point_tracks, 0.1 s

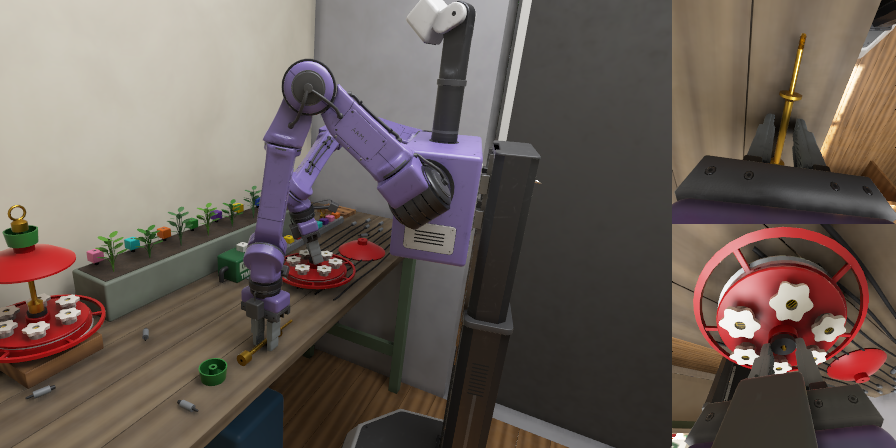R -57 92 1245, 25 88 40, -28 -33 90, 32. L -154 255 951, -5 94 33, 87 21 -44, 28. Base. Camera 1381, 5 -94 -33
0: (303.3, 217.9, 1.197)
1: (317.2, 258.8, 1.222)
2: (312.9, 251.5, 1.269)
10: (264.6, 290.8, 0.911)
11: (273.5, 343.1, 0.941)
12: (256.0, 336.0, 0.962)
base: (0.000, 0.000, 0.000)

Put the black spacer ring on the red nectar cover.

0: (303.3, 218.1, 1.197)
1: (317.9, 259.9, 1.215)
2: (312.2, 250.5, 1.275)
10: (264.3, 291.3, 0.911)
11: (268.1, 341.5, 0.947)
12: (260.8, 338.5, 0.956)
